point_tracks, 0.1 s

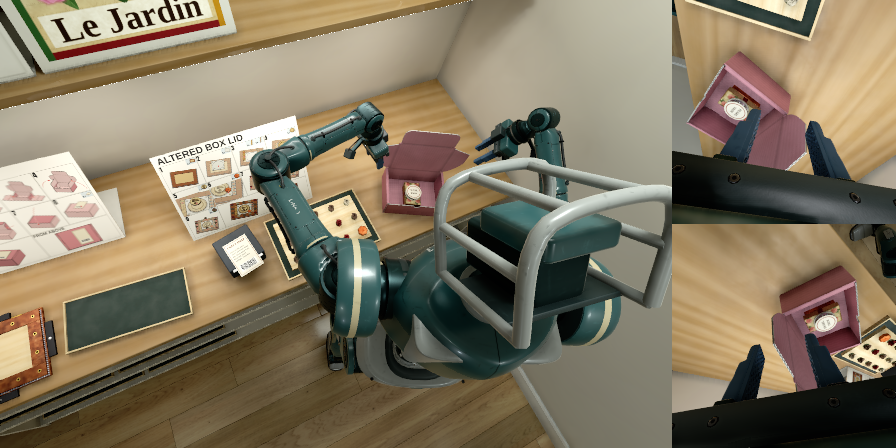R 460 -224 1075, -47 27 84, -26 87 -43, 46. L 123 -207 1057, 18 32 93, -47 -80 37, 51. Base. Camera 1063, 9 -40 -91
0: (512.6, 134.7, 0.974)
1: (479.1, 145.2, 1.089)
2: (477.5, 161.3, 1.061)
10: (370.7, 135.9, 0.945)
11: (368.1, 149.2, 1.070)
12: (379.6, 165.6, 1.044)
base: (0.000, 0.000, 0.000)

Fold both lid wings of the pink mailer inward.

0: (512.2, 128.8, 0.974)
1: (478.4, 140.9, 1.088)
2: (478.5, 157.3, 1.060)
10: (370.5, 127.4, 0.944)
11: (371.6, 141.8, 1.067)
12: (379.4, 158.6, 1.041)
